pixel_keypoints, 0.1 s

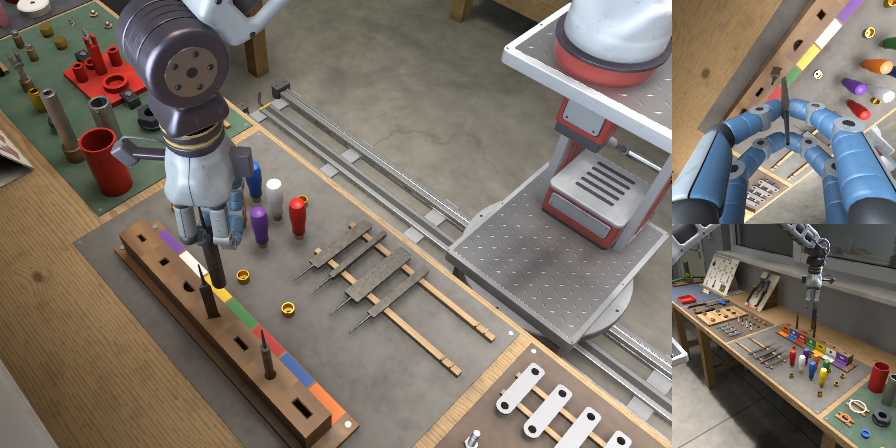R -139 9 703, 0 63 78, 8 -78 63, 2, tips 18 -8 146, 18 10 147, -18 5 145, -18 -5 145. Camera 786, 0 -63 -78

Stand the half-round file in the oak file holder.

R343405529359517528367502522t500517491i500474486m500479488r500521488
